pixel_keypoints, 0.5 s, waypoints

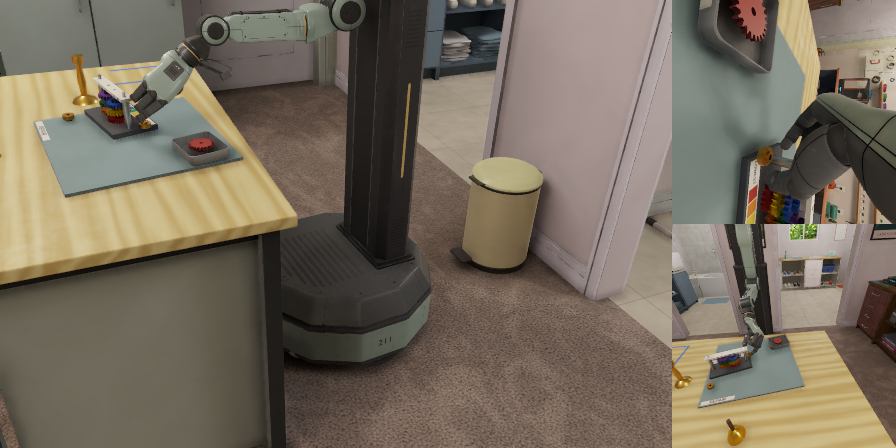R -470 -274 1606, -69 48 55, -23 57 -79, 22, tips 19 27 149, 20 84 150, 8 53 90, -13 48 80. Base. Camera 1418, 2 -85 -52

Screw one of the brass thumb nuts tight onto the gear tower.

R337306509315343509307354509t500500500i500500500m500500500r500500500 B500500500
